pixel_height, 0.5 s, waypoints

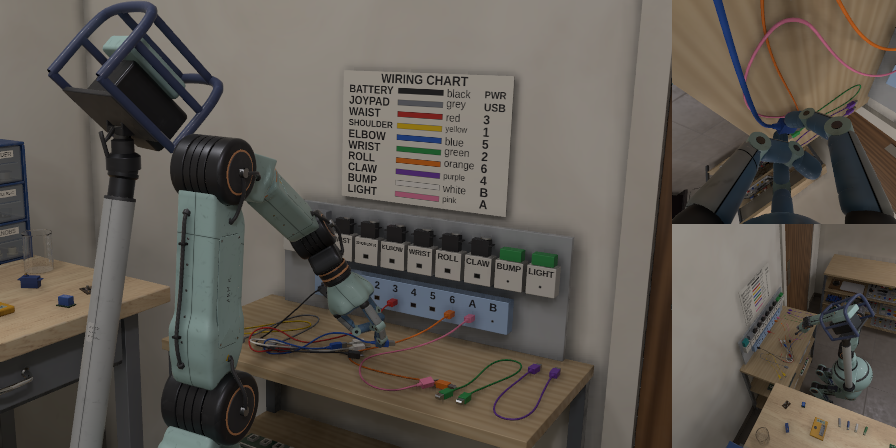R 90 568 1494, 52 85 3, 85 -53 3, 21, tips 0 28 100, 13 2 142, -13 3 141. Base. Camera 652, 0 22 98, 100 -1 0

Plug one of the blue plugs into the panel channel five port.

R389321102501445500485t500500500i482498490m517499491 B500500500
